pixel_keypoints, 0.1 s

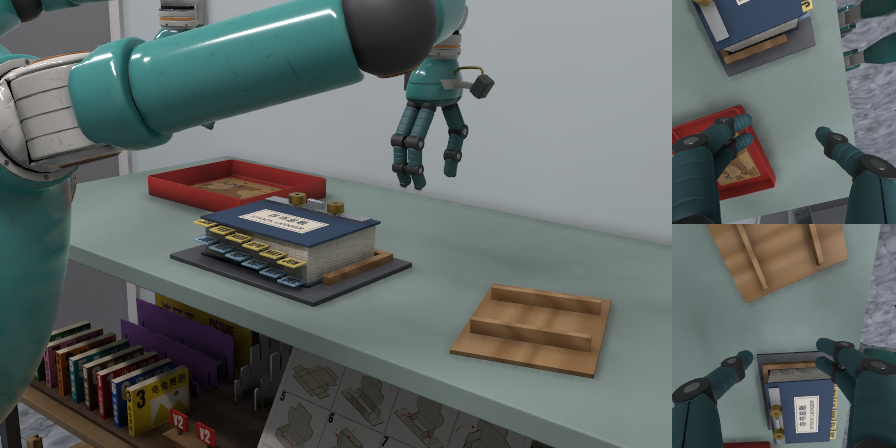R 126 -70 1089, -1 96 27, -66 20 -73, 69, tips 0 -43 146, 12 43 146, -12 43 147. L -253 -170 1355, -2 96 28, -88 12 -45, 70, tips 0 44 145, 12 -43 147, -12 -43 147. Base. Camera 406, 1 -96 -28

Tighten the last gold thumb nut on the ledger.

done
